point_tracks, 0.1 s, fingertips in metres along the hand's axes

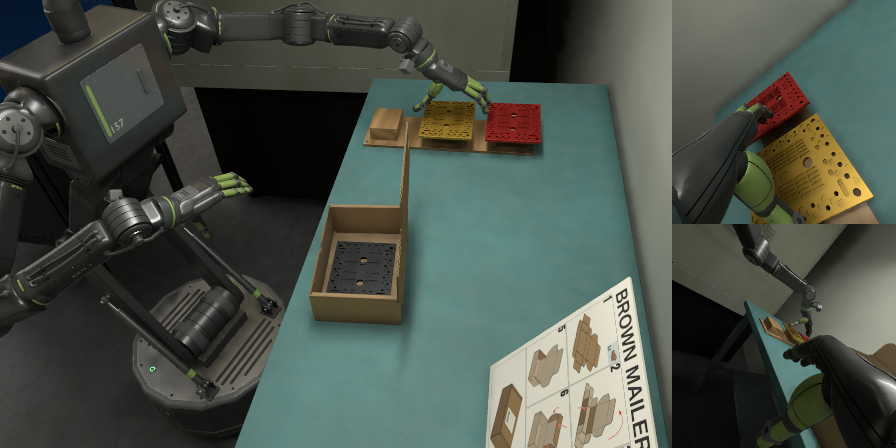R -227 -29 1109, 42 35 83, 53 -84 9, 96, tips 15 -12 123, 21 101 126, 4 106 125, -12 106 121, -28 104 102. L 279 -268 1337, 14 74 66, -96 -7 27, 96, tips 15 36 106, 21 -129 107, 4 -130 108, -12 -131 105, -31 -125 84. Base. Camera 1690, -11 -71 -69
0: (184.1, 184.1, 1.009)
1: (207.1, 232.9, 1.104)
2: (238.5, 184.5, 1.114)
3 thumb: (0.015, -0.012, 0.123)
4 index: (0.021, 0.101, 0.126)
5 middle: (0.004, 0.106, 0.125)
6 ring: (-0.012, 0.106, 0.121)
7 little: (-0.028, 0.104, 0.102)
10: (449.7, 67.4, 1.257)
11: (425.6, 112.6, 1.353)
12: (474.0, 113.2, 1.321)
13 thumb: (0.015, 0.036, 0.106)
14 index: (0.021, -0.129, 0.107)
15 middle: (0.004, -0.130, 0.108)
16 ring: (-0.012, -0.131, 0.105)
17 little: (-0.031, -0.125, 0.084)
base: (0.000, 0.000, 0.000)

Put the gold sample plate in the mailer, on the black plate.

0: (184.0, 183.9, 1.009)
1: (206.9, 232.7, 1.104)
2: (238.3, 184.4, 1.114)
4 index: (0.021, 0.106, 0.124)
5 middle: (0.004, 0.107, 0.125)
10: (442.5, 73.2, 1.273)
11: (420.1, 118.6, 1.366)
12: (468.0, 118.5, 1.333)
15 middle: (0.004, -0.131, 0.108)
